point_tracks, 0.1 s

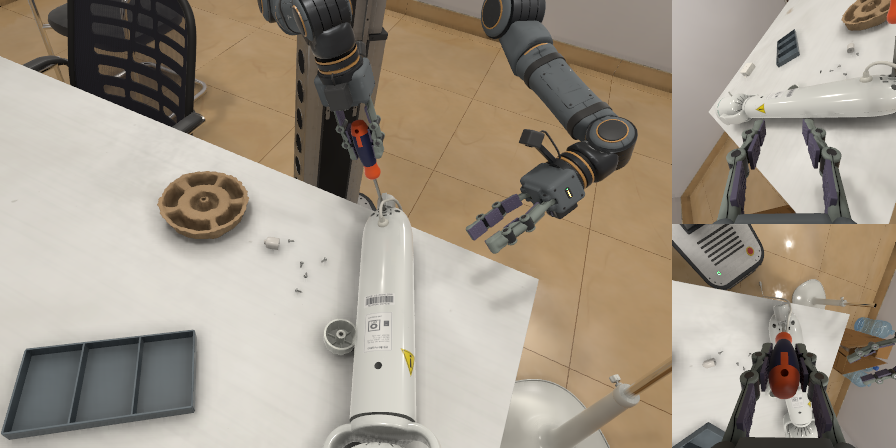R 49 -130 762, 29 69 66, 91 0 -41, 30. L 233 16 695, -80 60 2, -19 -28 94, 50. Camera 683, 9 -66 -74
0: (344.1, 81.6, 0.682)
1: (350.4, 146.5, 0.772)
2: (378.3, 144.5, 0.752)
10: (550.4, 186.2, 0.693)
11: (476.0, 226.7, 0.727)
12: (499.3, 240.6, 0.662)

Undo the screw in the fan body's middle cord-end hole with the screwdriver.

0: (344.6, 81.6, 0.681)
1: (360.9, 143.7, 0.768)
2: (368.6, 147.7, 0.753)
